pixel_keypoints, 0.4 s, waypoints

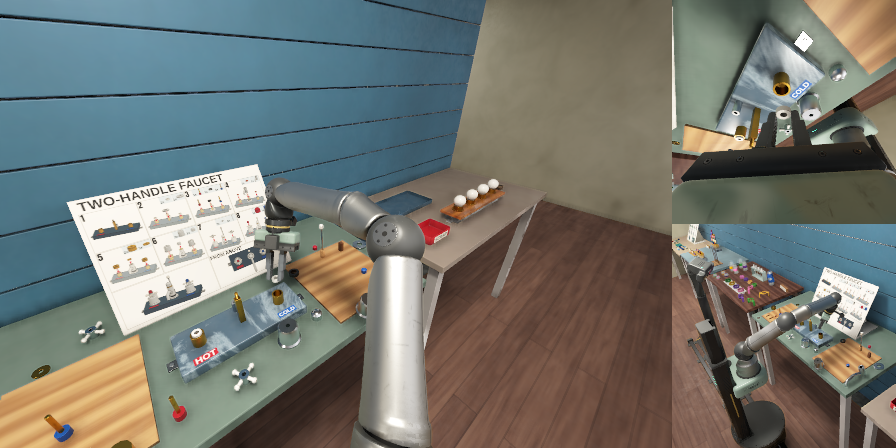R -164 139 713, -8 99 8, 98 9 -16, 20. Base. Camera 595, 0 -87 -49

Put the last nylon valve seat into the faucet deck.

R442526524437589522444590526 B500500500
